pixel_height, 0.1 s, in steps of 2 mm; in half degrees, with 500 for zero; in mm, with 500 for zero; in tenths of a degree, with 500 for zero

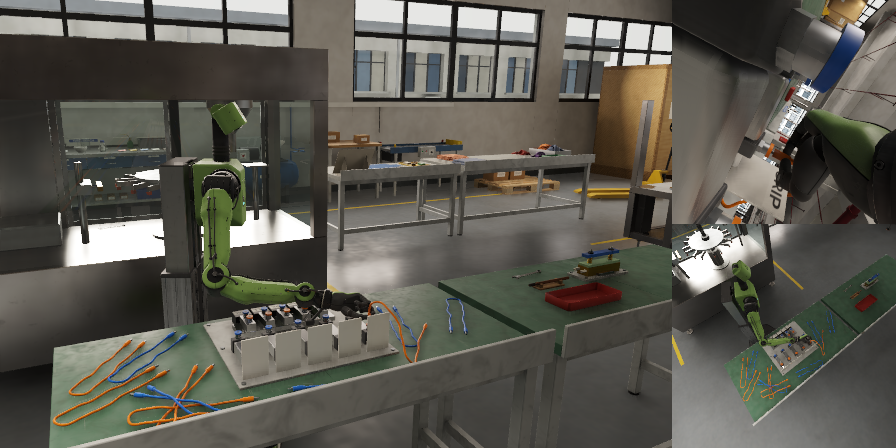R 117 686 1552, 72 17 -68, 68 3 73, 0, tips 16 38 106, 18 58 108, 7 45 62, -10 43 56. Base. Camera 1629, 0 24 97, 100 -1 0

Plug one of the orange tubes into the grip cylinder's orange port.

R369323463500501502501t506525480i507473478m500500500r500500500 B500500500
